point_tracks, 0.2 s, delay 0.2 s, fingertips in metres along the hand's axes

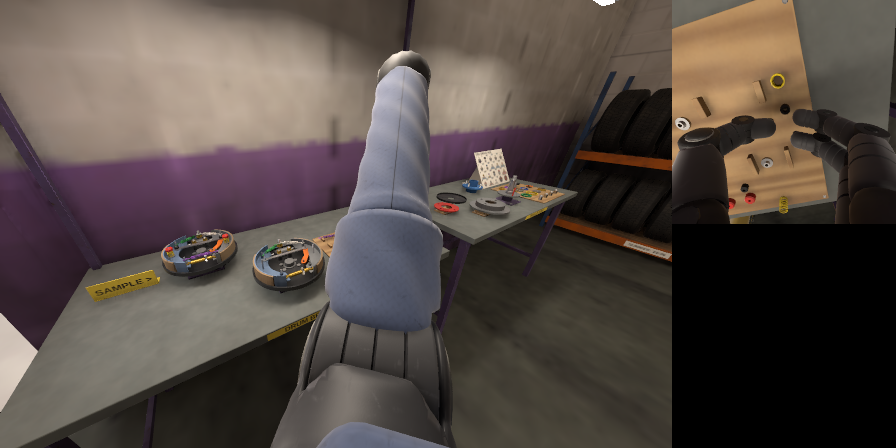R 244 14 1135, 0 89 46, 98 -10 19, 18, tips 0 -21 159, 15 19 160, -15 19 160. Base. Head -76 27. Camera 577, 0 -89 -46
0: (385.4, 203.8, 1.080)
1: (379.5, 226.2, 1.131)
2: (386.6, 225.4, 1.139)
3 thumb: (0.000, -0.021, 0.159)
4 index: (0.015, 0.019, 0.160)
5 middle: (-0.015, 0.019, 0.160)
base: (0.000, 0.000, 0.000)
head: (-1.324, 0.468)

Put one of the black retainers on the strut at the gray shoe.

0: (385.2, 209.7, 1.095)
1: (379.4, 231.6, 1.146)
2: (386.4, 230.8, 1.153)
3 thumb: (0.000, -0.022, 0.160)
